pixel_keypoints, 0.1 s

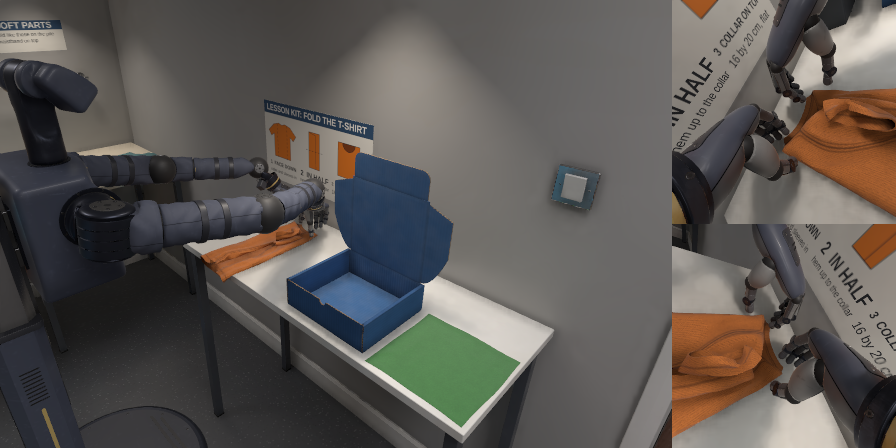R -82 17 1528, -1 87 49, 4 -49 87, 37, tips 15 21 124, 21 73 125, 4 73 125, -13 74 121, -28 75 109. L -154 -16 1608, 4 90 44, -100 6 -3, 37, tips 15 -21 124, 21 -73 125, 4 -73 125, -13 -74 122, -28 -75 109. Base. Camera 1549, 1 -90 -44

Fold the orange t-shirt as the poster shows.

R475464505474517504476505504t500500500i500500500m500500500r500500500l500500500 L454448502450495502463494502t500500500i500500500m500500500r500500500l500501500 B500500500
